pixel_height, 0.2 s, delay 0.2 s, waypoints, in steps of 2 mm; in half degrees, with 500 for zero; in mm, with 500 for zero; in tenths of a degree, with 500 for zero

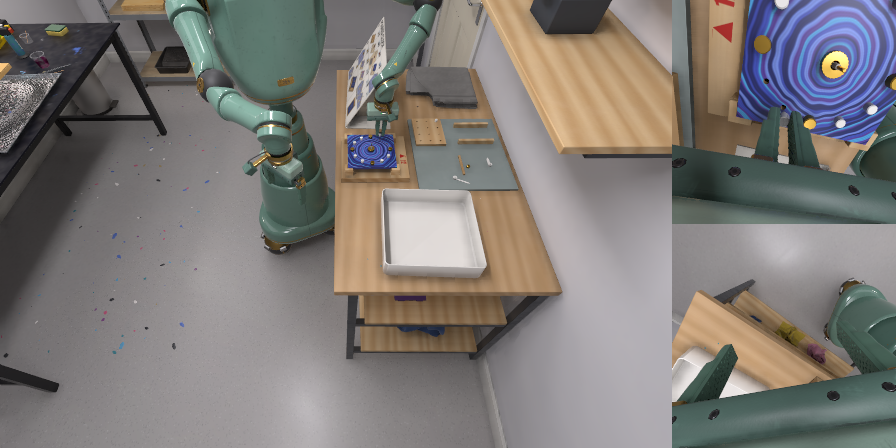R -149 739 644, 0 100 0, -76 0 64, 110. L 156 908 1075, 0 100 1, -100 0 -2, 11. Base. Camera 1797, -1 82 58, 100 2 0

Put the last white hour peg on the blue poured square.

R285188529500501500500 L379132443500500500495 B500500499
